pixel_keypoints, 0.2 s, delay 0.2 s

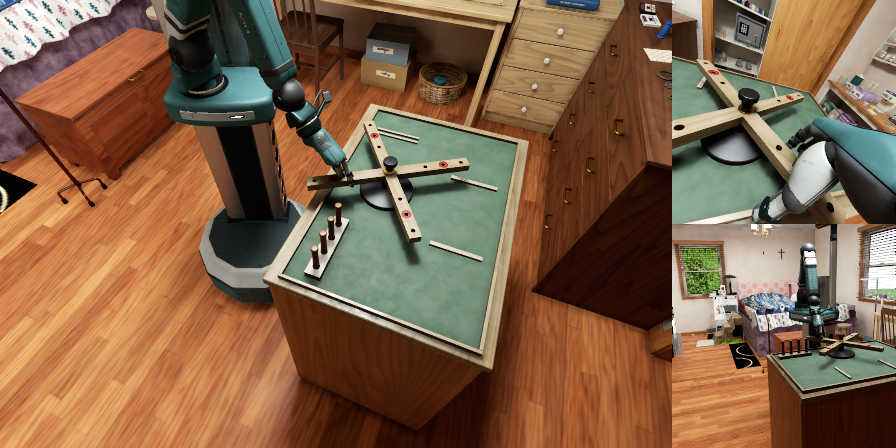R 13 -140 968, 25 44 86, 53 68 -51, 58, tips 15 -3 124, 15 96 125, 6 43 74. Base. Camera 767, -1 -61 -79

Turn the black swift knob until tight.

R489372515498401511511425514t500500500i500500500m500500500 B500500500
